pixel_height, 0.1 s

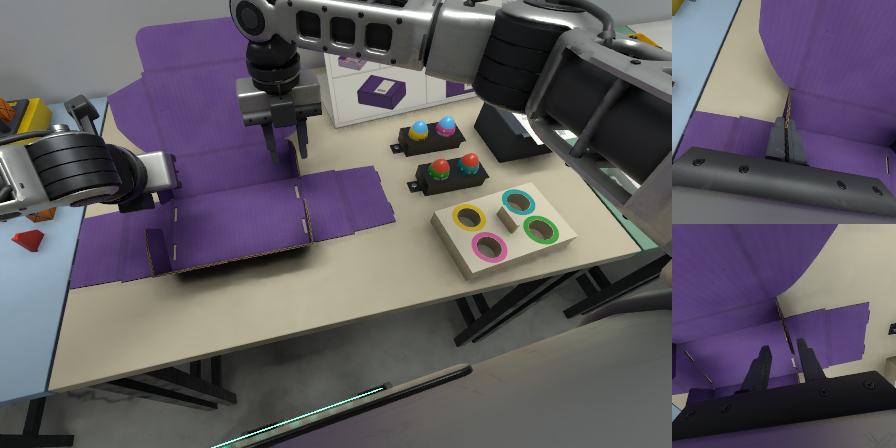R -78 393 393, 2 99 -11, 97 0 23, 36. L -286 409 343, -15 79 59, 97 1 24, 2. Base. Head -17 57. Camera 476, 0 84 54, 100 0 0

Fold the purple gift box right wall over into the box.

R291159063497500499500 L159186062509501501498 B500500500
